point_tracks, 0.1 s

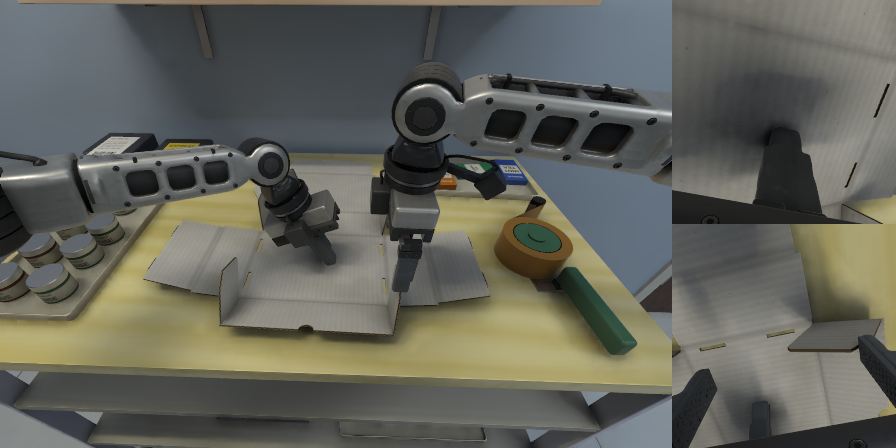R 88 36 429, 0 73 68, -6 68 -73, 110. L -13 59 533, 43 70 58, 90 -28 -33, 0. Base. Head 0 41. Camera 410, 0 -75 -66
0: (410.4, 179.0, 0.348)
1: (392.1, 218.3, 0.477)
2: (400.5, 285.9, 0.382)
10: (293.7, 207.2, 0.464)
11: (332.9, 254.6, 0.529)
12: (322.9, 257.3, 0.536)
base: (0.000, 0.000, 0.000)
head: (-0.001, 0.721)

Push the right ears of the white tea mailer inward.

0: (407.6, 162.9, 0.373)
1: (391.2, 199.1, 0.505)
2: (397.8, 261.4, 0.417)
10: (295.2, 212.6, 0.472)
11: (333.2, 259.1, 0.537)
12: (323.2, 261.7, 0.544)
